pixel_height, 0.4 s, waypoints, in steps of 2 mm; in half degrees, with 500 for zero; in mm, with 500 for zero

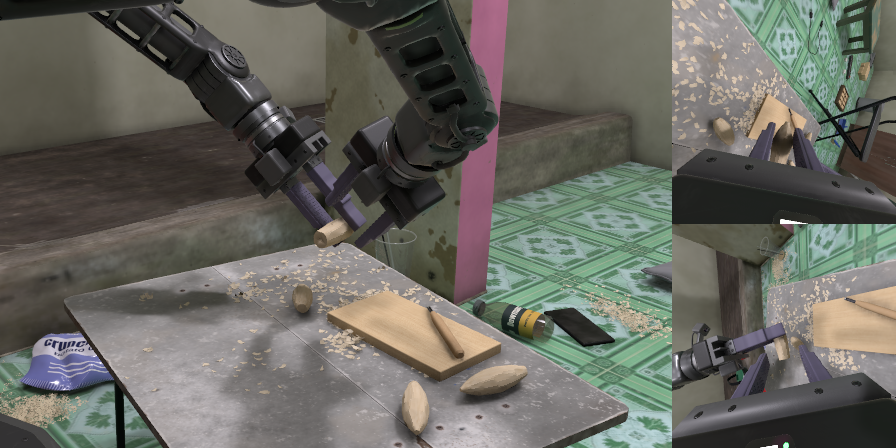R 23 339 961, -36 67 65, 58 71 -40, 52. L 16 378 1029, 65 71 -27, 60 -69 -40, 31. Camera 785, 0 34 94, 100 -1 0

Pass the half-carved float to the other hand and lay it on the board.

R334228209 L345226204499500498470
